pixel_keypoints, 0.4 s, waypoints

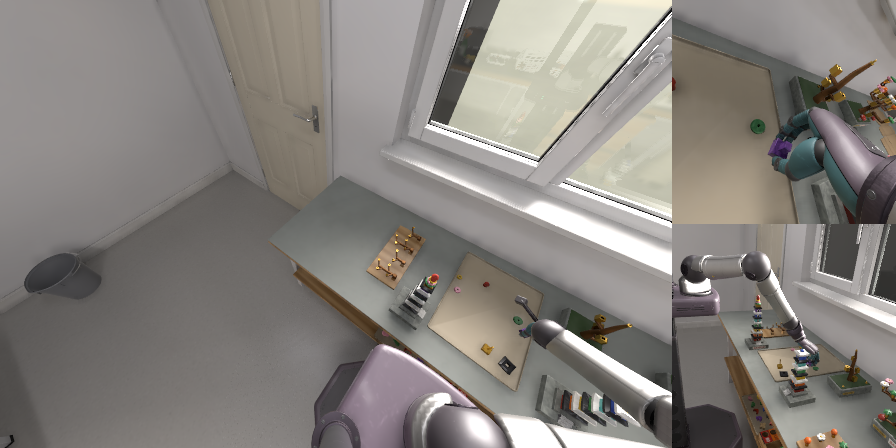R 683 388 798, 0 60 80, 96 -22 17, 22, tips 15 28 124, 24 65 126, 6 65 125, -9 40 58, -21 40 53. Base. Camera 933, 0 -60 -80

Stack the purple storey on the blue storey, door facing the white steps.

R716648497686662499693659496t502518495i498491497m499490496r499501498l500501498 B500500500
